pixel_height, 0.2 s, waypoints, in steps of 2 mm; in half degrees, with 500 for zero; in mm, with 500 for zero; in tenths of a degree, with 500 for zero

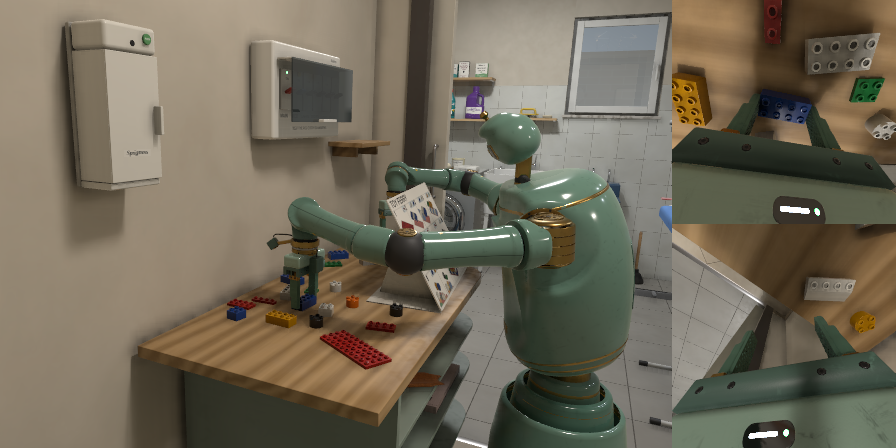R 213 392 1767, 0 100 0, -93 0 -37, 81. L -68 437 1217, 0 100 0, 52 0 85, 62. Base. Camera 1276, 0 20 98, 100 -2 0

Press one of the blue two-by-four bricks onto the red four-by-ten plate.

R393234442500499500500 L304290430500499501490
